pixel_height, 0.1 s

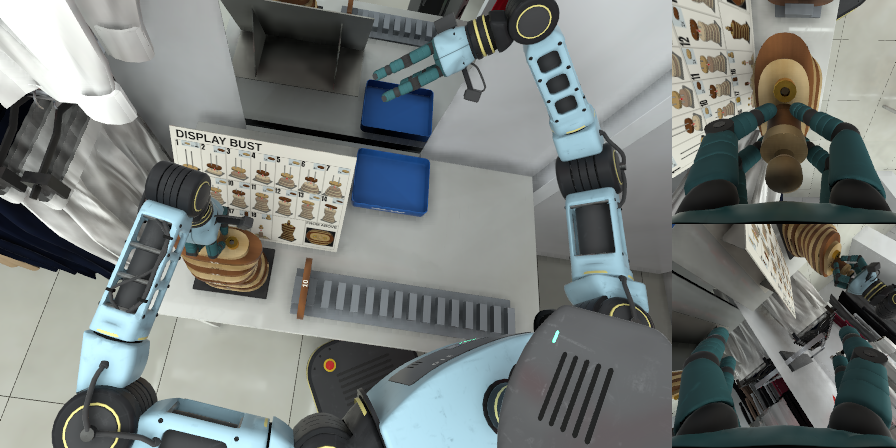R 154 531 467, -77 64 -4, -42 -56 -71, 112, tips 19 -66 131, 19 66 131, -19 66 131, -19 -66 131. L -174 721 224, 0 100 0, -13 0 -99, 12, tips 20 13 129, 19 -15 130, -19 -15 130, -19 15 130. Base. Camera 1006, 9 94 34, 100 -9 0

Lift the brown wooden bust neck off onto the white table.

R394078475t500500500i500500500m500500500r500500500 L211234296500500500488t499494498i500511496m500511496r500489496 B500500500
